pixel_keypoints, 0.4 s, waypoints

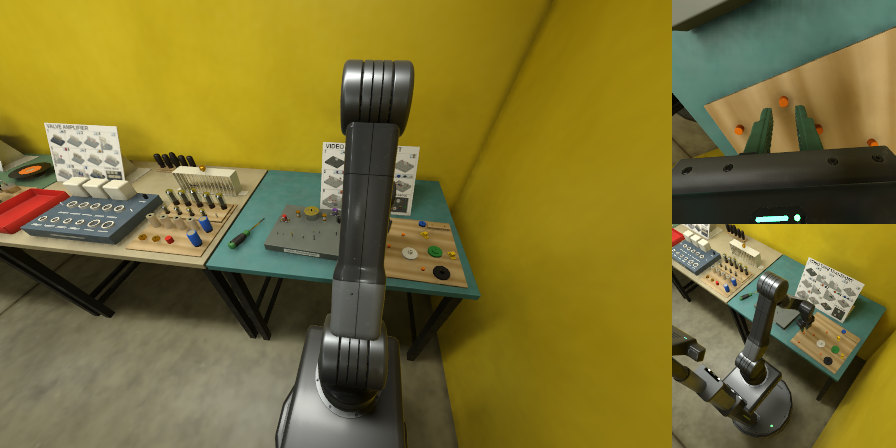R 144 66 839, 0 72 69, 44 -62 65, 25. Base. Head 8 43. Camera 1527, 0 -72 -69

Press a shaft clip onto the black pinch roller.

R541493510535534509539522509 B500500500
